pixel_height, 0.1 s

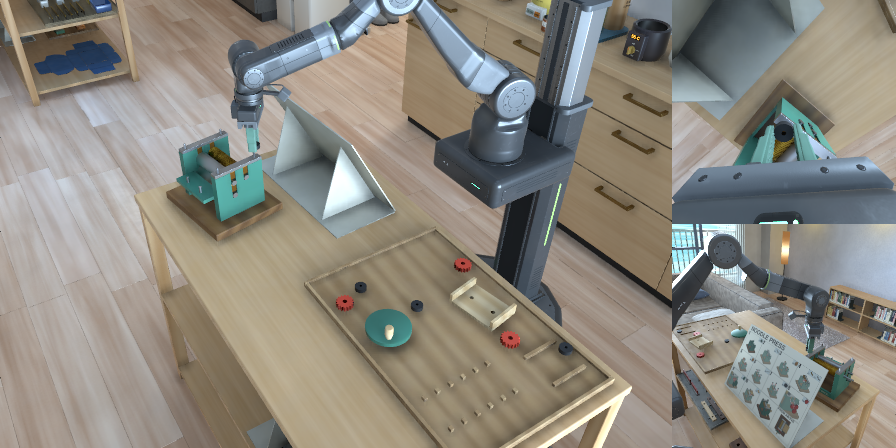R -205 871 1402, 0 100 0, -6 0 -100, 26. Base. Camera 1073, 0 63 78, 100 0 0

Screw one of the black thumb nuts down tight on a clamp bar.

R252145197500500500488 B500500500
